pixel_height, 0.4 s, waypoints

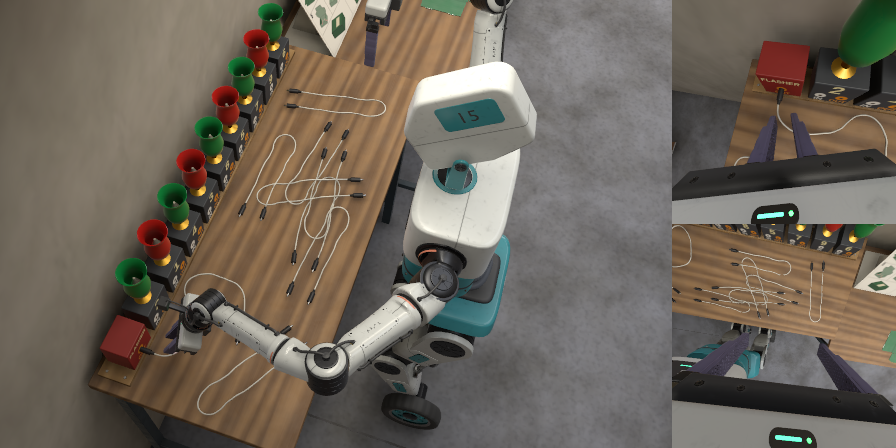R 144 1319 1266, 0 100 0, 29 0 96, 128. L -345 1703 632, -46 89 0, 1 0 100, 26. Base. Camera 1804, 3 87 50, 100 -3 0

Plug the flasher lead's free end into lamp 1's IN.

R376040485 L200331111500435500500 B500500499
